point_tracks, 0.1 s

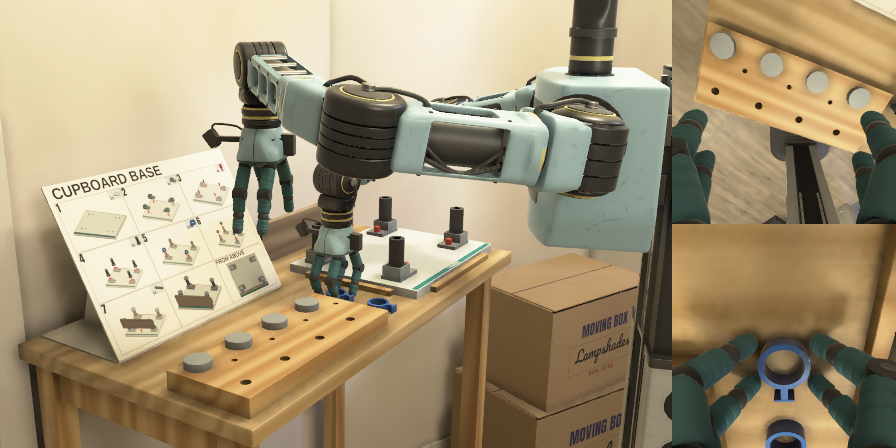R 1 129 1502, 0 96 27, 55 -22 81, 38, tips 19 -28 131, 19 27 131, -19 28 131, -19 -27 131. L -108 -15 1184, 0 96 27, 23 -26 94, 112, tips 19 66 131, 19 -66 131, -19 -66 131, -19 66 131. Base. Camera 512, 0 -96 -27
0: (335.7, 230.4, 1.469)
1: (327.1, 295.4, 1.478)
2: (343.8, 286.4, 1.525)
3: (0.019, -0.028, 0.131)
4: (0.019, 0.027, 0.131)
5: (-0.019, 0.028, 0.131)
6: (-0.019, -0.027, 0.131)
10: (261.6, 133.8, 1.152)
11: (276.6, 202.7, 1.246)
12: (249.0, 224.5, 1.122)
13: (0.019, 0.066, 0.131)
14: (0.019, -0.066, 0.131)
15: (-0.019, -0.066, 0.131)
16: (-0.019, 0.066, 0.131)
base: (0.000, 0.000, 0.000)

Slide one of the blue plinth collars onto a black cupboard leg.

0: (335.5, 230.4, 1.469)
1: (327.1, 295.3, 1.478)
2: (343.3, 286.5, 1.524)
3: (0.019, -0.025, 0.131)
4: (0.019, 0.024, 0.131)
5: (-0.019, 0.025, 0.131)
6: (-0.019, -0.025, 0.131)
10: (261.7, 133.7, 1.152)
11: (276.8, 202.6, 1.246)
12: (249.2, 224.5, 1.122)
